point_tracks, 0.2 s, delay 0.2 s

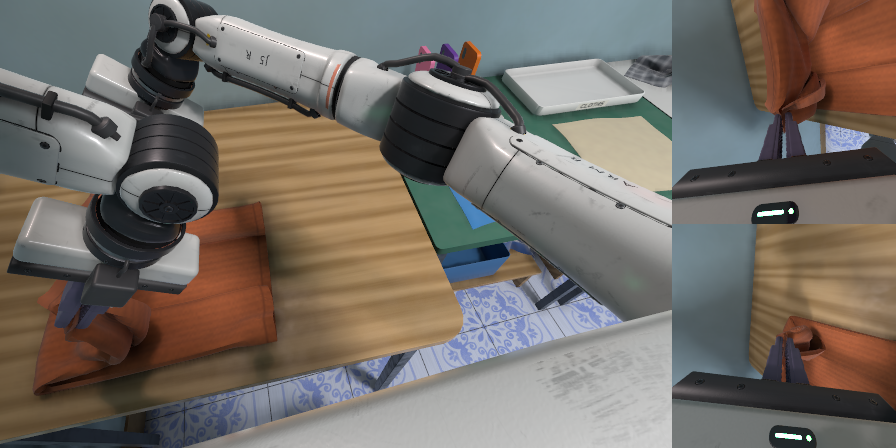R -343 -80 487, -67 55 50, 70 28 65, 7. L -293 102 356, -68 54 49, 70 28 66, 7. Base. Head -14 54. Camera 1316, 0 -58 -81
0: (141.6, 115.4, 0.427)
1: (102.6, 167.7, 0.478)
2: (122.7, 174.3, 0.495)
10: (109.7, 261.9, 0.296)
11: (89.3, 314.1, 0.365)
12: (59.8, 312.0, 0.347)
base: (0.000, 0.000, 0.000)
head: (-0.249, 0.950)

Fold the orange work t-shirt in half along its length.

0: (136.8, 115.8, 0.425)
1: (98.1, 168.4, 0.476)
2: (118.5, 175.0, 0.493)
10: (105.8, 263.8, 0.295)
11: (86.0, 316.3, 0.363)
12: (56.1, 314.5, 0.345)
